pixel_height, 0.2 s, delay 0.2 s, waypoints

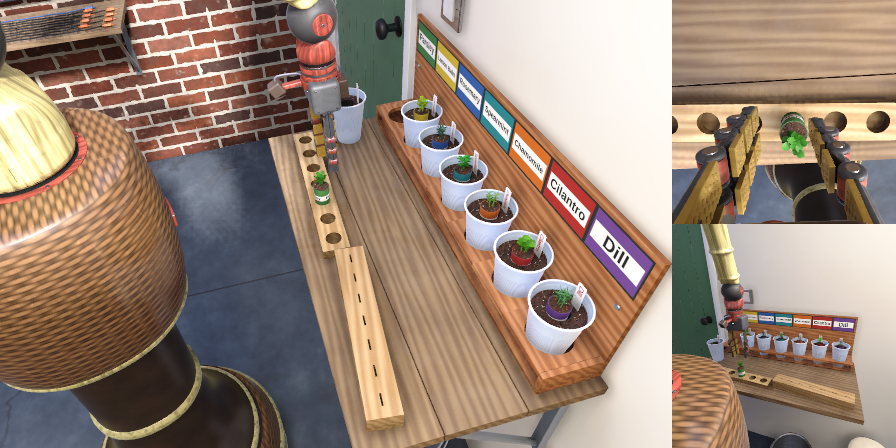R -49 591 801, 3 100 2, 23 1 -97, 44. Base. Camera 722, -4 70 71, 100 6 0

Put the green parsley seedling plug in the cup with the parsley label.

R318162124498503503499 B500499500
